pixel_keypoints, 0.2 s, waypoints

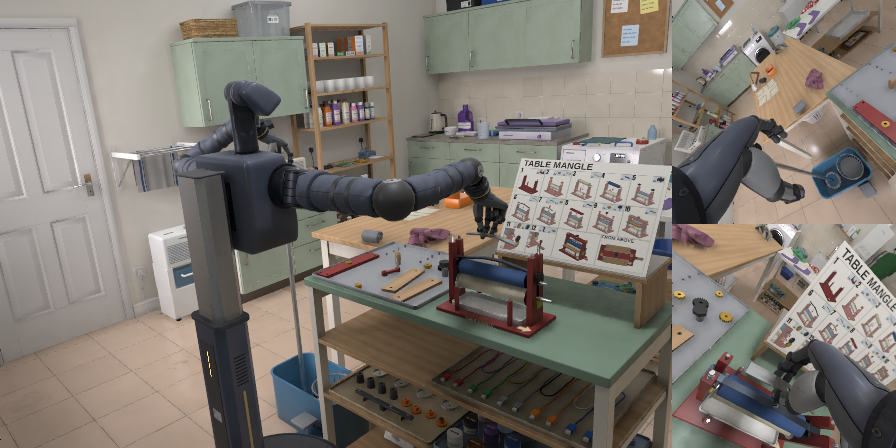R 426 25 1542, 7 96 26, 74 -23 64, 13, tips 15 31 125, 25 58 126, 6 59 125, -10 43 56, -22 42 51. L -215 -225 2096, 8 96 27, -74 24 -63, 75, tips 15 -2 125, 24 -92 125, 6 -92 126, -10 -40 66, -21 -40 59. Base. Camera 701, -8 -96 -26

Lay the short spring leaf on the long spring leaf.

R650462492648526495652522490t502515496i497491496m500493498r500500500l500500500 L440365500433415498454409502t500500500i500500500m500500500r500500500l500500499 B500500500
